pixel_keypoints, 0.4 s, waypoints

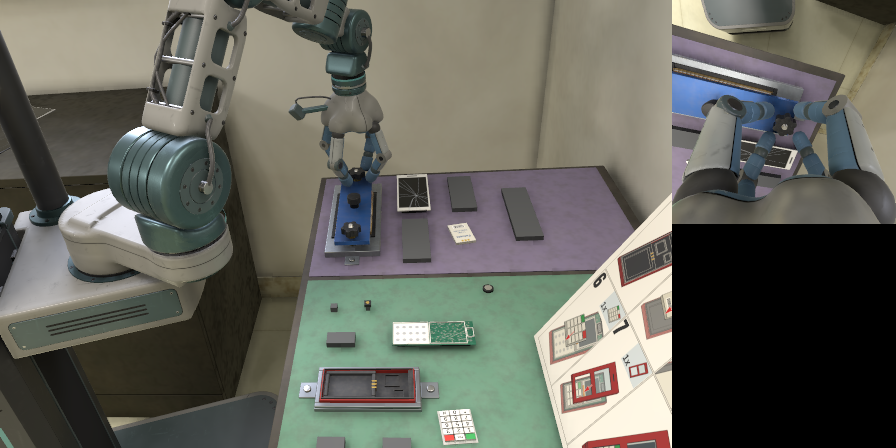R 39 -102 1094, 9 83 56, 57 -50 65, 43, tips 0 -31 157, 31 0 157, 0 31 158, -31 0 157. Base. Camera 579, -9 -83 -55

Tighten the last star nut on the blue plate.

R514330500525431493514407507t500500500i500500500m500501500r499500499
